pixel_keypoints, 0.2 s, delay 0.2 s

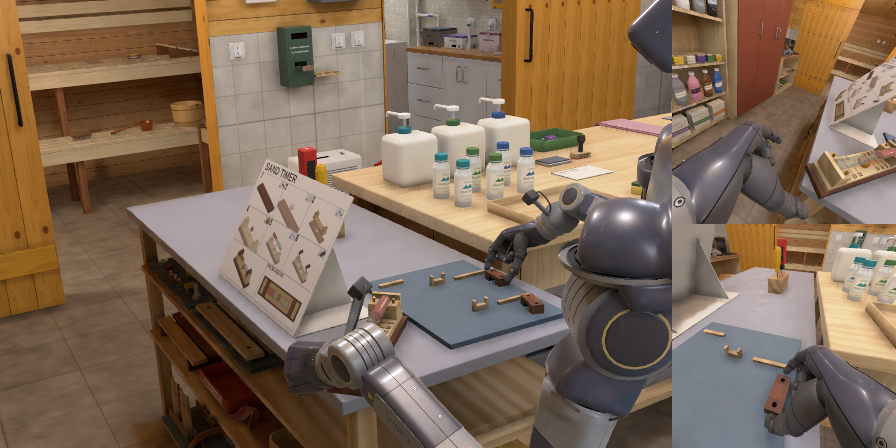R 360 103 1763, -45 89 8, -38 -27 88, 43, tips 15 7 124, 15 86 125, 6 43 74, -10 40 66, -21 39 59. L -16 228 1249, 27 38 88, 95 5 -32, 64, tips 15 7 124, 15 -100 125, 6 -43 74, -10 -40 66, -22 -39 59. Base. Camera 1494, -5 -95 -31

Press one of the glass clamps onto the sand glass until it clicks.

R685499501667577502652564499t500501500i500499500m500500501r501500500l500500501 L465687500516719499463710501t500500500i500500500m500500499r500500499l501500500 B500500500
